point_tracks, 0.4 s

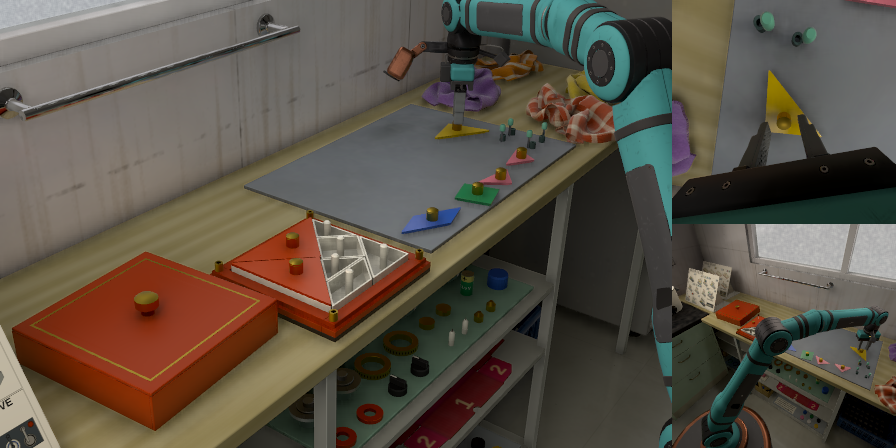R 266 -238 1890, -1 89 46, -9 46 -89, 38. Base. Camera 1507, 1 -89 -46
0: (461.3, 60.0, 1.835)
1: (456.7, 109.2, 1.916)
2: (457.7, 118.4, 1.864)
base: (0.000, 0.000, 0.000)

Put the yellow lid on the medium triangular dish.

0: (460.5, 68.8, 1.844)
1: (456.0, 117.4, 1.925)
2: (457.0, 126.8, 1.873)
